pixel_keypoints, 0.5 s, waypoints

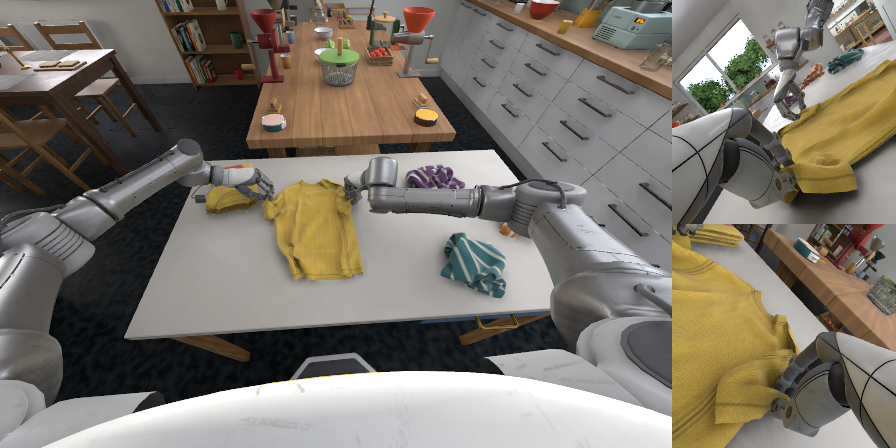R 60 -84 812, 0 59 80, -45 -72 53, 0, tips 18 45 131, 24 61 134, 6 62 134, -11 60 131. L -239 -92 771, 41 46 79, -88 42 21, 0, tips 18 -47 132, 25 -62 135, 6 -60 135, -11 -55 132. Base. Camera 1414, 0 -60 -80

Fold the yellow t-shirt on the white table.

R524416467520457478518454470t500510497i499494498m500497499r500500500 L404422493427459493432455493t501489495i499511496m500504499 B500500500
